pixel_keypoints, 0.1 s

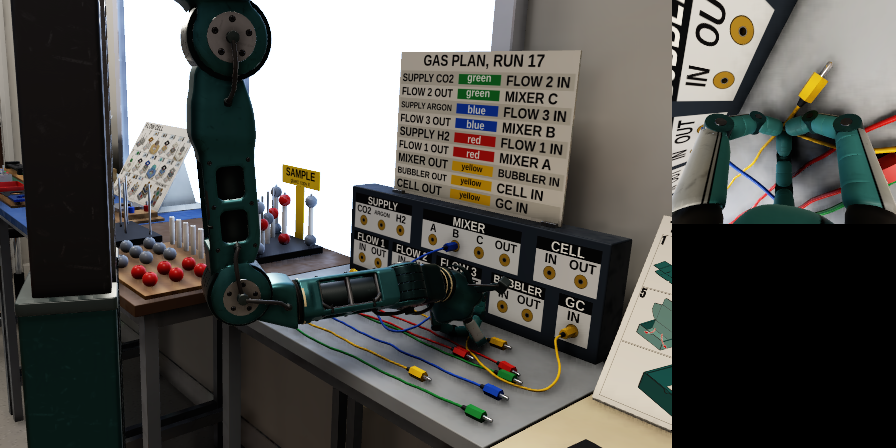R 250 200 1180, 44 67 60, -58 72 -38, 5, tips 0 -11 137, 10 5 136, -9 5 137. Base. Camera 456, 3 -97 -22

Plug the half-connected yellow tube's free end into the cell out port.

R613602500637655499633667501t500505500i496498500m505497500 B500500500
